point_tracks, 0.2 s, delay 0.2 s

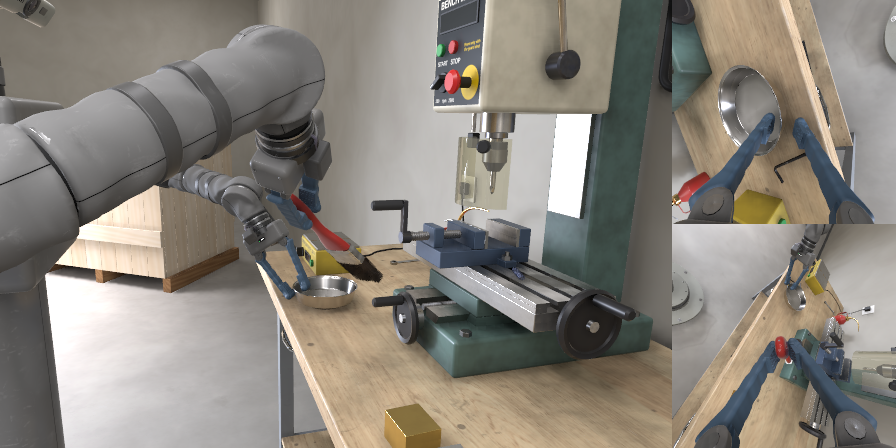R -44 -17 676, 6 49 87, 40 -81 43, 13. L -93 152 1160, 51 86 2, -81 47 36, 30. Camera 418, 1 -98 -21
0: (291.0, 157.0, 0.572)
1: (298.1, 219.9, 0.669)
2: (308.2, 200.9, 0.683)
10: (269.5, 243.5, 1.158)
11: (287.3, 291.7, 1.169)
12: (303.8, 282.7, 1.151)

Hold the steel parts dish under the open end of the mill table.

0: (290.9, 157.0, 0.572)
1: (300.1, 216.0, 0.672)
2: (306.2, 204.4, 0.680)
10: (269.9, 243.6, 1.159)
11: (292.6, 289.2, 1.164)
12: (299.2, 285.6, 1.157)
